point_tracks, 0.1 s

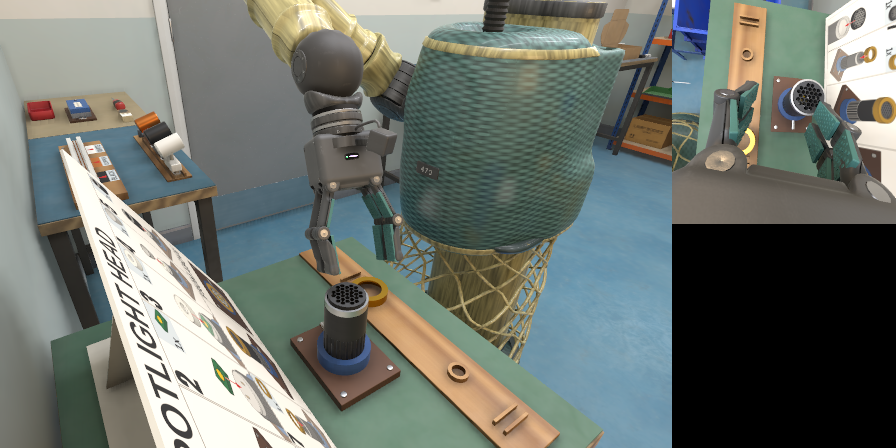R 27 38 502, 16 99 3, -92 16 -35, 70. Camera 420, 3 -86 -51
0: (341.5, 157.6, 0.499)
1: (389.2, 247.4, 0.518)
2: (323.2, 261.3, 0.486)

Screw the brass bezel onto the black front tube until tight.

0: (348.6, 158.6, 0.511)
1: (390.1, 242.5, 0.552)
2: (331.3, 259.1, 0.513)
